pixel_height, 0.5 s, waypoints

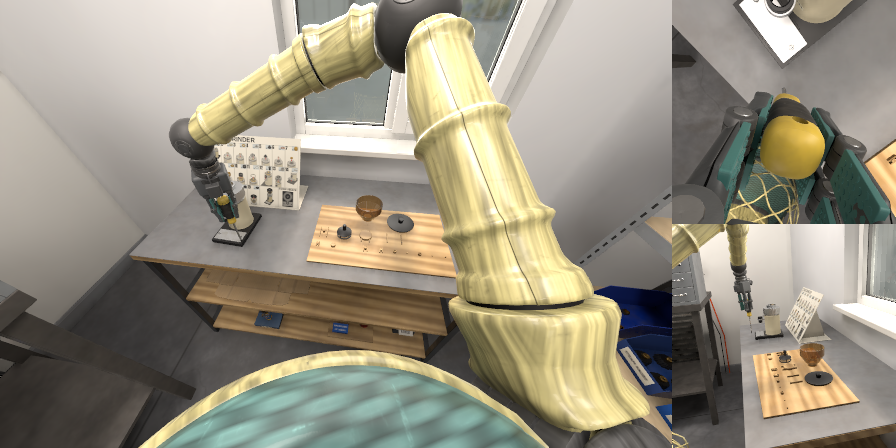R -330 448 512, -3 100 8, 91 0 41, 30. Camera 665, 0 70 71, 100 0 0

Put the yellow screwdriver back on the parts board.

R290214219499462499491
